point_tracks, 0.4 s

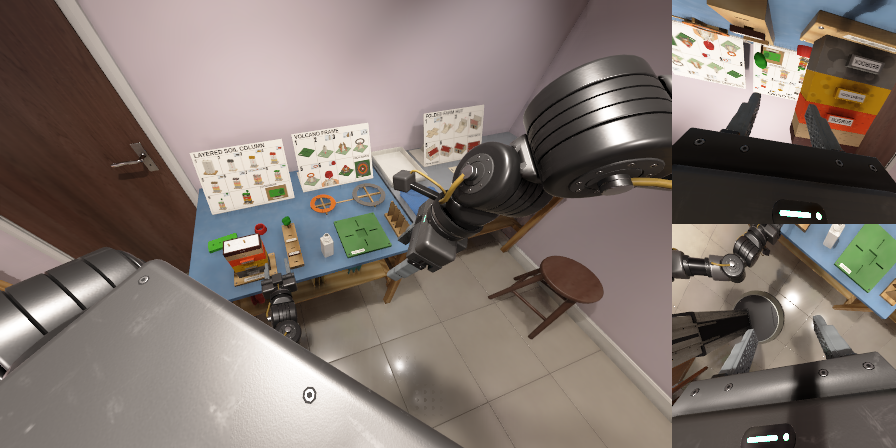R 120 59 418, -30 51 80, 39 -70 59, 74. L -220 151 830, -30 -62 73, -95 23 -20, 60. Base. Head 28 50. Camera 840, 0 -64 -77
0: (444.5, 221.2, 0.321)
1: (393.6, 275.6, 0.390)
2: (404.8, 235.8, 0.446)
10: (279.4, 290.7, 0.743)
11: (264.7, 266.5, 0.822)
12: (286.4, 260.8, 0.838)
base: (0.000, 0.000, 0.000)
head: (0.487, 0.871)

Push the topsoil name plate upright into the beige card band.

0: (444.3, 221.0, 0.322)
1: (393.5, 275.4, 0.390)
2: (404.8, 235.7, 0.446)
10: (287.4, 275.1, 0.747)
11: (274.5, 260.4, 0.848)
12: (295.4, 255.0, 0.863)
